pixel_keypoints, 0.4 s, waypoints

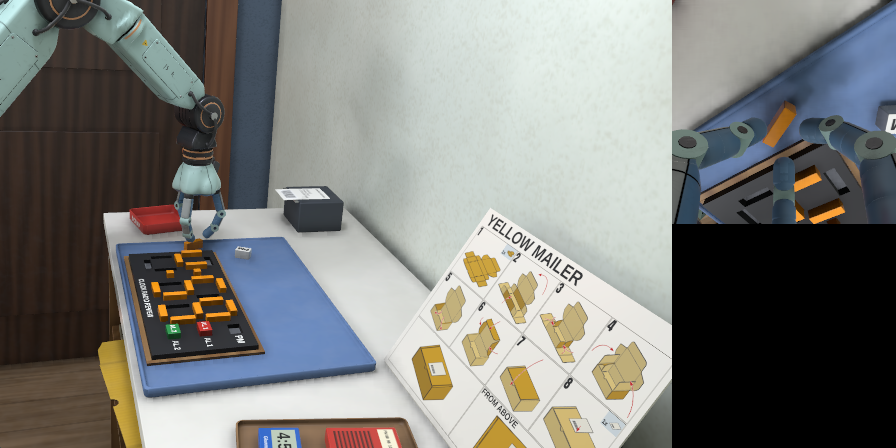R -290 15 1468, -10 93 35, 73 30 -61, 30, tips 0 -24 146, 19 11 146, -20 12 146. Base. Camera 1463, 10 -93 -35

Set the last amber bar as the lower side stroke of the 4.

R361436503351512504367525501t500500500i500500500m500500500 B500500500
